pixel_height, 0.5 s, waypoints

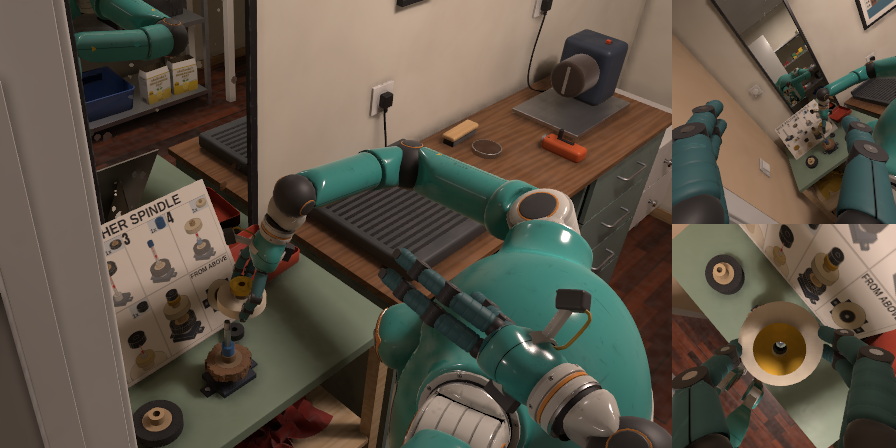R -118 904 1001, -38 93 -5, -16 -2 99, 80, tips 0 -52 145, 12 43 146, -12 46 147. L 134 469 540, -53 1 85, 68 61 41, 126, tips 0 75 145, 12 -74 147, -12 -74 147. Base. Camera 1085, 4 59 81, 100 -6 0

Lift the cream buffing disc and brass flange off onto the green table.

R277301070500516500485t500513500i500489499m500490500 L442287616 B500500500
